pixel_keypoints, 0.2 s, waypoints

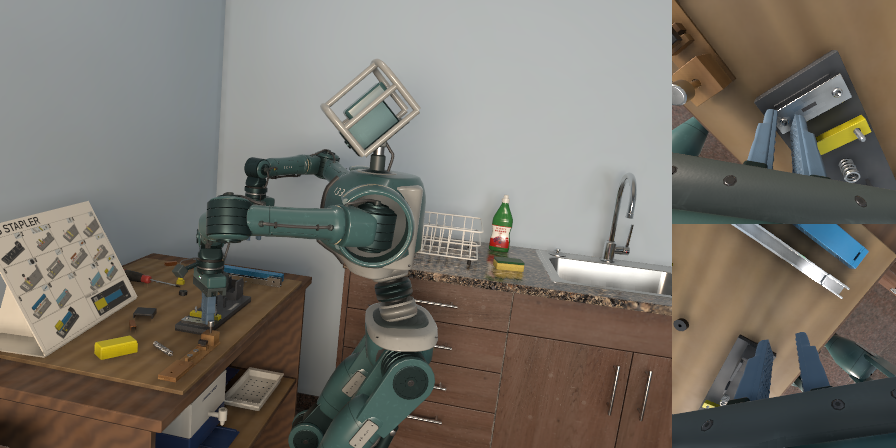R -254 37 1786, -9 98 19, 85 -2 53, 25. L -320 234 1456, -8 98 19, -52 -21 83, 16. Base. Camera 577, 9 -98 -19

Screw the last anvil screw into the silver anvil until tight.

R419459500 L374569500366635496377639505 B500500500
